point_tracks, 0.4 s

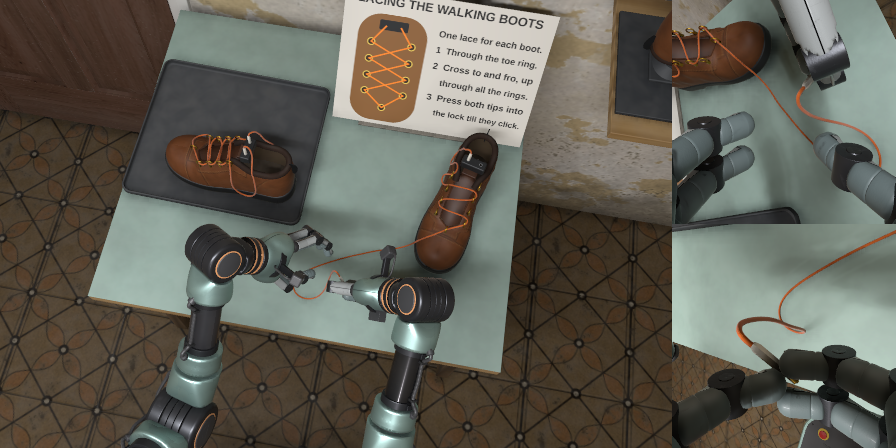R 14 119 1284, -52 1 85, 84 19 51, 0, tips 0 -8 129, 12 6 130, -12 3 129. L -37 66 1240, 62 9 78, -45 86 25, 35, tips 0 27 145, 12 -26 146, -12 -26 147. Base. Camera 2144, 1 -36 -93
0: (380.7, 293.2, 1.181)
1: (338.2, 287.5, 1.279)
2: (347.3, 289.0, 1.289)
3: (0.000, -0.008, 0.129)
4: (0.012, 0.006, 0.130)
5: (-0.012, 0.003, 0.129)
10: (266.9, 256.4, 1.147)
11: (307.0, 273.2, 1.247)
12: (320.9, 246.8, 1.233)
13: (0.000, 0.027, 0.145)
14: (0.012, -0.026, 0.146)
15: (-0.012, -0.026, 0.147)
base: (0.000, 0.000, 0.000)

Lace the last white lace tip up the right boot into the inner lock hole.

0: (377.2, 291.4, 1.175)
1: (332.7, 284.6, 1.269)
2: (341.6, 287.0, 1.280)
3: (0.000, -0.006, 0.127)
4: (0.012, 0.003, 0.128)
5: (-0.012, 0.003, 0.128)
10: (280.6, 263.3, 1.163)
11: (317.3, 278.6, 1.266)
12: (332.7, 253.8, 1.250)
